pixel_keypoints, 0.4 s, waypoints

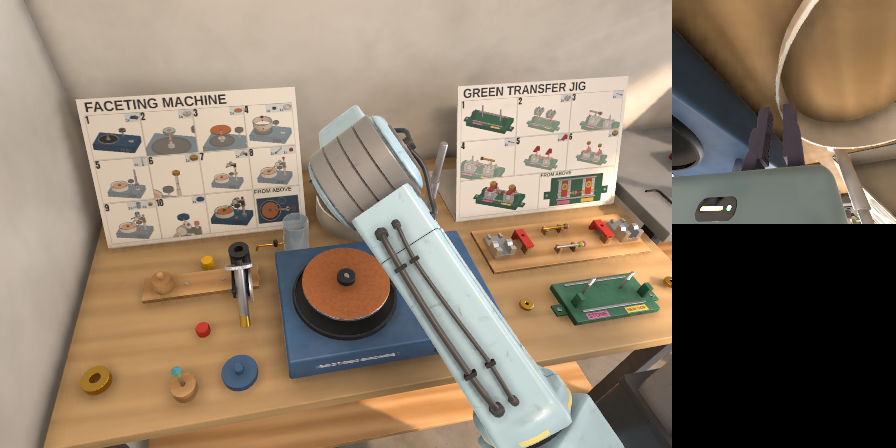R 46 -10 896, -5 71 70, 7 -70 71, 13. Base. Camera 690, 4 -70 -71

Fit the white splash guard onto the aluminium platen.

R525441518519513518520497517 B500500500
